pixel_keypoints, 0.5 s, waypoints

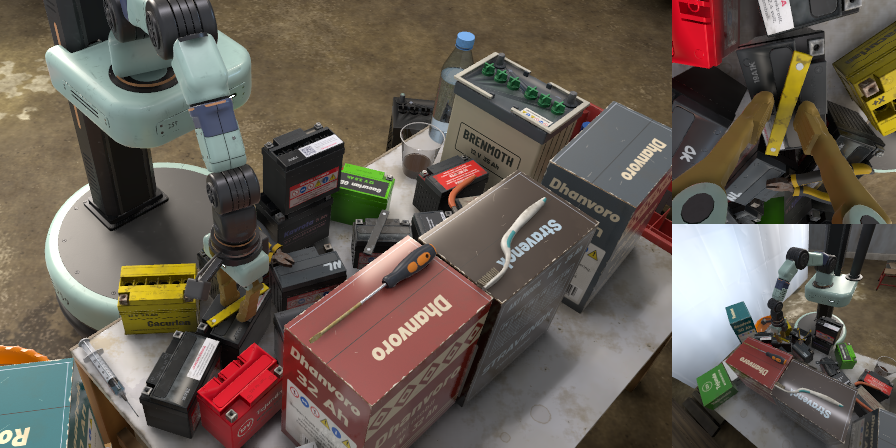R -141 113 1014, -7 69 72, -70 -55 46, 22. Camera 915, 7 -69 -72

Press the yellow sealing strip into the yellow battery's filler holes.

R400533501408625504396606498
